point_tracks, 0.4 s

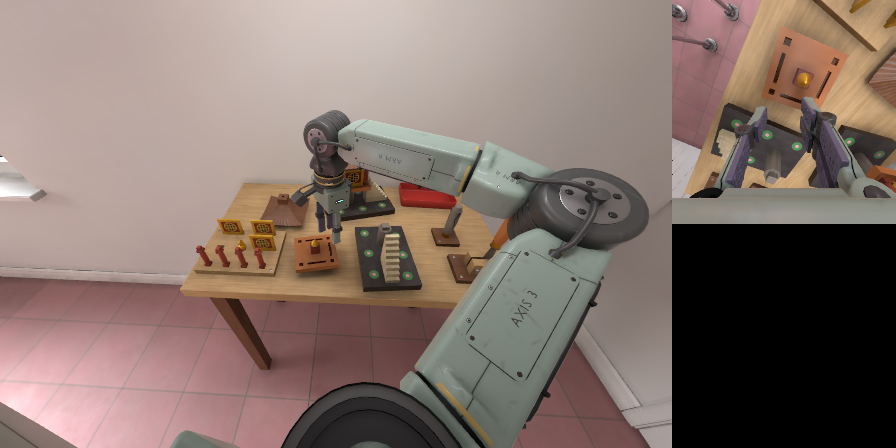R -13 17 599, 1 73 68, -48 -59 65, 43. Base. Camera 547, 0 -73 -68
0: (328.9, 190.2, 0.518)
1: (336.0, 237.5, 0.579)
2: (324.4, 222.2, 0.619)
base: (0.000, 0.000, 0.000)

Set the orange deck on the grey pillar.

0: (309.8, 193.2, 0.534)
1: (314.4, 239.8, 0.593)
2: (312.0, 222.8, 0.638)
